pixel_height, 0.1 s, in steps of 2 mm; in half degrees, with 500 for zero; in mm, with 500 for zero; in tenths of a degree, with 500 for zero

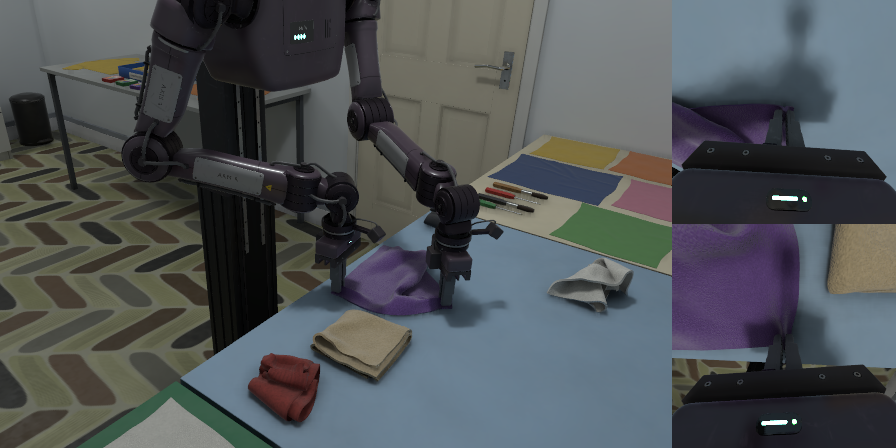R 16 624 970, 0 100 -1, -48 -1 -88, 4. L 234 624 930, 0 100 0, 13 0 -99, 5. Base. Camera 1425, 1 45 90, 100 -2 0

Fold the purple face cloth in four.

R341275414498492497496 L450285414497496497501 B500500500
